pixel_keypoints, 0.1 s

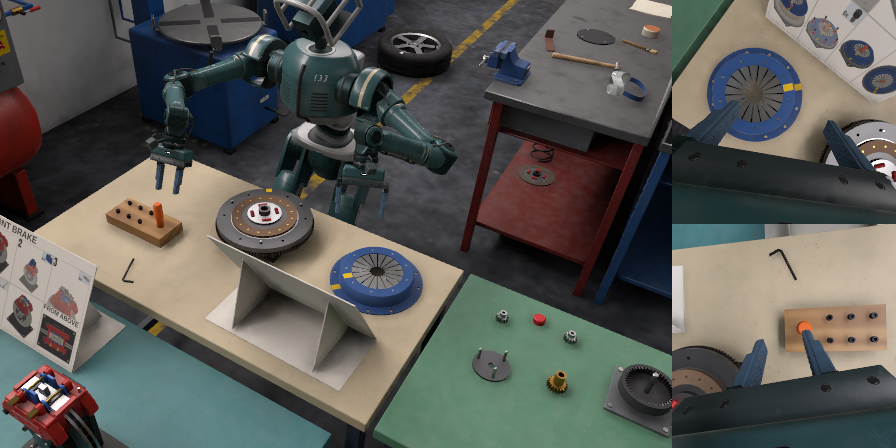R -491 -105 1831, -20 95 23, -94 -25 24, 47. L 65 -35 1720, -10 96 25, -99 -12 7, 110. Base. Camera 1277, 5 -77 -63

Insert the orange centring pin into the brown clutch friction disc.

R328393506331457504312448506 L527415500 B500500500
